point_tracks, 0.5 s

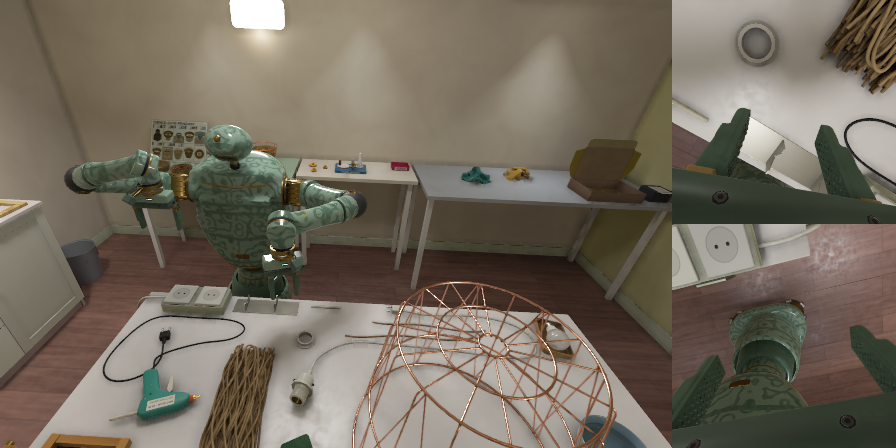R -577 4 1050, -3 86 51, -100 -5 2, 110. L -151 202 932, -3 93 37, -94 10 -33, 58. Base. Camera 794, 3 -86 -51
0: (151.1, 191.0, 0.989)
1: (180.0, 225.1, 1.048)
2: (141.1, 223.2, 1.051)
10: (282.0, 255.2, 0.888)
11: (270.1, 294.0, 0.919)
12: (296.4, 289.5, 0.945)
base: (0.000, 0.000, 0.000)

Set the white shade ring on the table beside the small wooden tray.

0: (151.1, 191.0, 0.989)
1: (180.0, 225.1, 1.049)
2: (141.1, 223.1, 1.051)
10: (299.6, 277.5, 0.859)
11: (288.2, 315.7, 0.897)
12: (312.3, 305.7, 0.935)
